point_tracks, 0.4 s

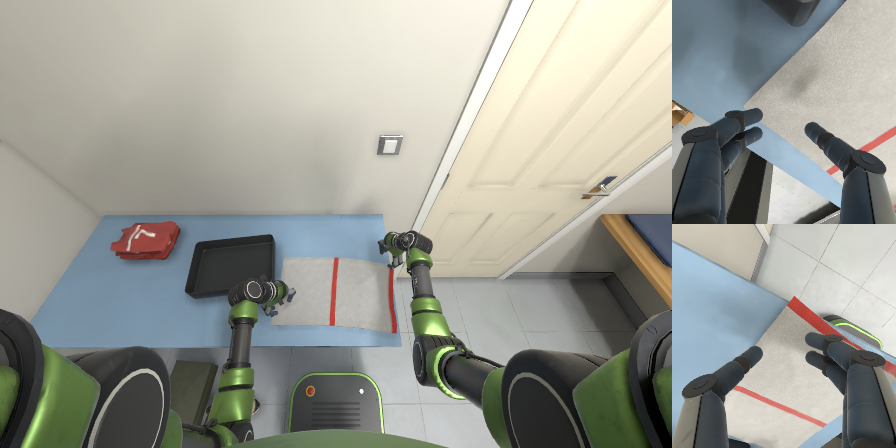R 209 139 1008, -6 56 83, 53 72 -45, 47, tips 0 -32 145, 12 31 147, -12 31 147. L -201 299 910, 0 59 81, 80 -49 35, 46, tips 0 32 145, 12 -31 146, -12 -31 147. Base. Head 0 54. Camera 1820, 0 -59 -81
0: (393.5, 242.5, 0.908)
1: (381.1, 250.6, 1.023)
2: (391.1, 263.3, 0.993)
3: (0.000, -0.032, 0.145)
4: (0.012, 0.031, 0.147)
5: (-0.012, 0.031, 0.147)
10: (274.1, 292.0, 0.813)
11: (288.3, 298.4, 0.922)
12: (272.7, 309.1, 0.899)
13: (0.000, 0.032, 0.145)
14: (0.012, -0.031, 0.146)
15: (-0.012, -0.031, 0.147)
base: (0.000, 0.000, 0.000)
head: (0.001, 0.943)

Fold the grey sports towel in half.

0: (393.4, 242.5, 0.909)
1: (381.0, 250.5, 1.023)
2: (391.1, 263.3, 0.993)
3: (0.000, -0.033, 0.145)
5: (-0.012, 0.031, 0.146)
10: (275.7, 268.1, 0.838)
11: (288.1, 275.3, 0.951)
12: (275.5, 288.6, 0.920)
13: (0.000, 0.033, 0.145)
14: (0.012, -0.032, 0.147)
15: (-0.012, -0.032, 0.147)
